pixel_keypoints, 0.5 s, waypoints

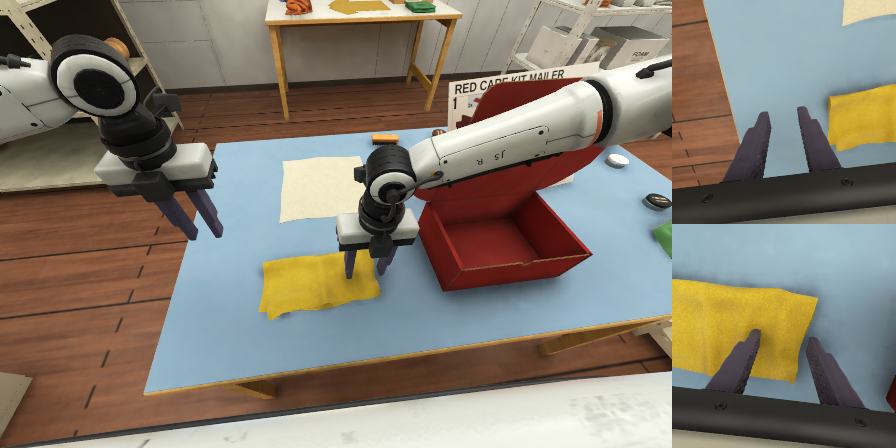R 62 98 523, -4 63 78, 99 -8 11, 59. L -242 12 451, 0 62 79, 99 -11 8, 35. Base. Head -6 52. Camera 488, 0 -62 -78

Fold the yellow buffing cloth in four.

R536522514 L334435500384506500353510500 B500500500
